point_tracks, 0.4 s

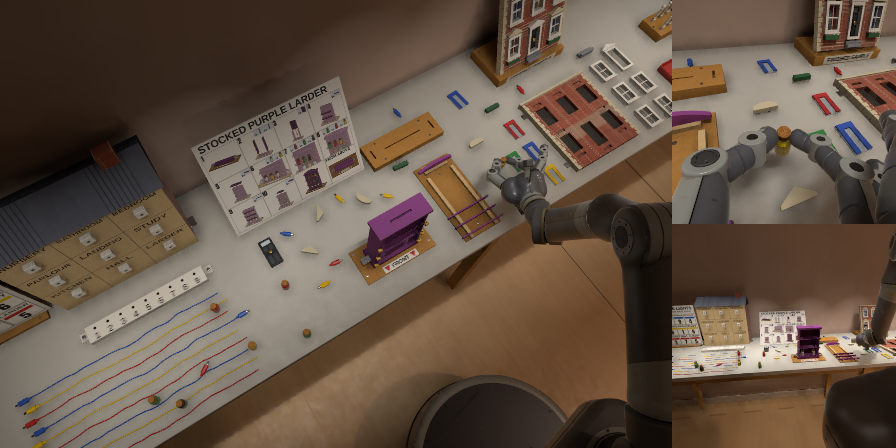R 475 -170 1389, -11 -63 77, 99 -15 1, 11, tips 0 -18 176, 30 106 171, 0 16 178, -30 106 171. Base. Camera 1300, 0 -39 -92
0: (521.3, 187.2, 1.297)
1: (498.9, 163.4, 1.389)
2: (509.8, 161.7, 1.389)
3: (0.000, -0.018, 0.176)
4: (0.030, 0.106, 0.171)
5: (0.000, 0.016, 0.178)
6: (-0.030, 0.106, 0.171)
base: (0.000, 0.000, 0.000)

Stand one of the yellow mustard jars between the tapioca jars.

0: (519.0, 192.1, 1.289)
1: (498.3, 167.5, 1.380)
2: (505.3, 166.4, 1.381)
3: (0.000, -0.014, 0.175)
5: (0.000, 0.009, 0.176)
6: (-0.030, 0.105, 0.171)
base: (0.000, 0.000, -0.001)
